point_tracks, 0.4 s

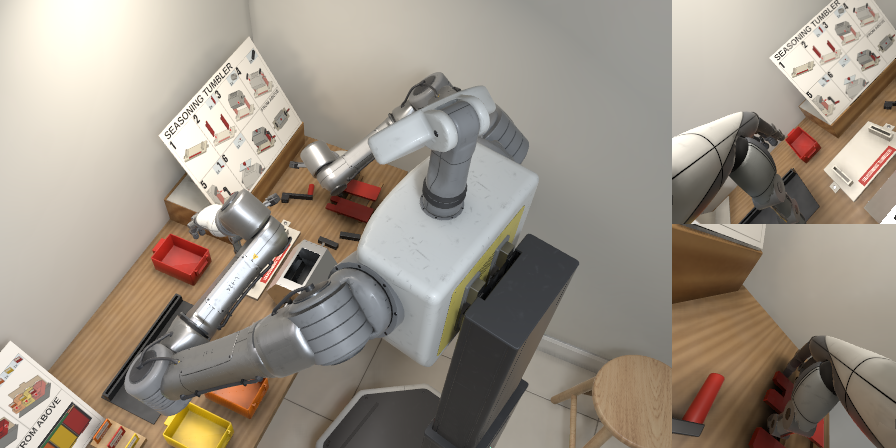R 21 -119 1951, 20 65 73, 37 -74 56, 39, tips 12 13 134, 16 88 135, 7 47 80, -11 44 71. L -250 40 1498, 1 61 79, 78 50 -38, 104, tips 9 10 133, 25 -112 135, 6 -113 135, -11 -113 131. Base. Camera 1499, 0 -60 -80
0: (334.0, 151.9, 1.863)
1: (338.5, 189.2, 1.934)
2: (345.9, 174.9, 1.967)
3: (0.012, 0.013, 0.134)
4: (0.016, 0.088, 0.135)
5: (0.007, 0.047, 0.080)
6: (-0.011, 0.044, 0.071)
10: (215.2, 207.1, 1.403)
11: (243.2, 255.0, 1.474)
12: (203.6, 226.9, 1.522)
13: (0.009, 0.010, 0.133)
14: (0.025, -0.112, 0.135)
15: (0.006, -0.113, 0.135)
16: (-0.011, -0.113, 0.131)
base: (0.000, 0.000, 0.000)

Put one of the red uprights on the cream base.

0: (334.2, 151.5, 1.862)
1: (340.5, 185.4, 1.941)
2: (344.4, 178.0, 1.959)
3: (0.013, 0.025, 0.132)
4: (0.017, 0.073, 0.133)
5: (0.007, 0.047, 0.078)
6: (-0.011, 0.044, 0.070)
10: (215.4, 207.1, 1.402)
11: (243.4, 255.0, 1.474)
12: (203.8, 226.9, 1.521)
